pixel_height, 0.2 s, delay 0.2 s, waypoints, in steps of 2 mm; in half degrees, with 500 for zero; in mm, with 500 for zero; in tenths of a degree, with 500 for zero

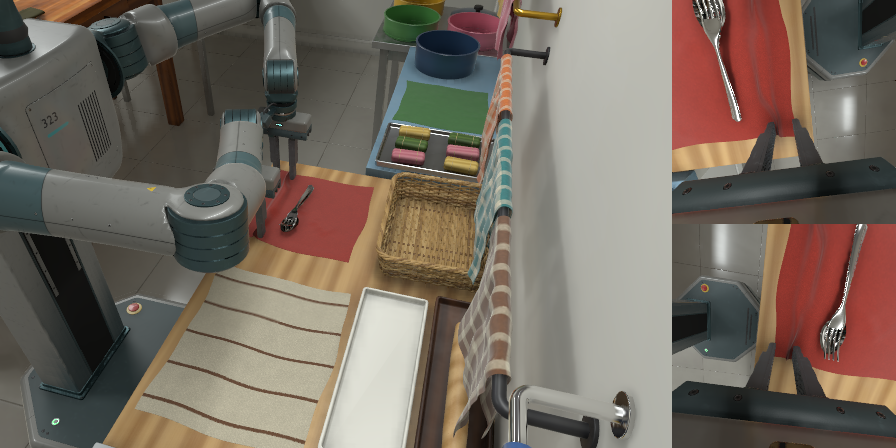R -162 783 852, 0 100 0, 97 0 -25, 30. L -106 783 1069, 0 100 0, -97 0 25, 31. Base. Camera 1616, 2 67 75, 100 -3 0

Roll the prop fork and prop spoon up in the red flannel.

R254229416501500500491 L286172416500500500491 B500500500
